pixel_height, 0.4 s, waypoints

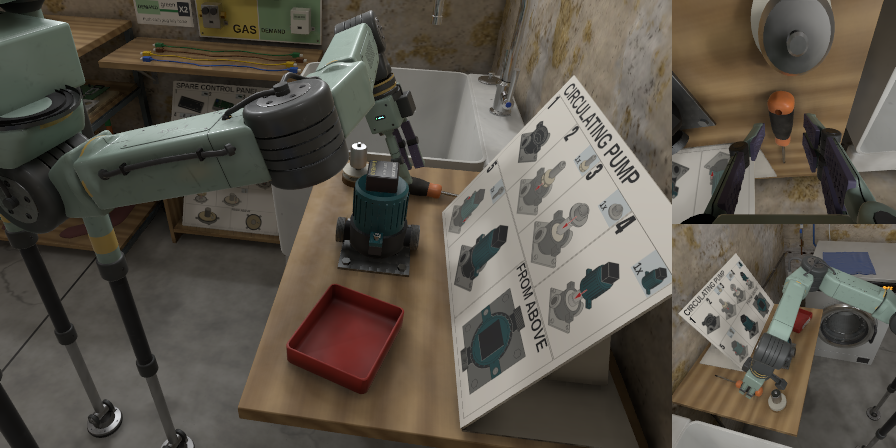R 144 461 802, 40 91 -13, 31 0 95, 48. Base. Camera 511, 1 60 80, 100 -2 0

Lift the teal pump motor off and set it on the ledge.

R393129172508486535520 B500500500
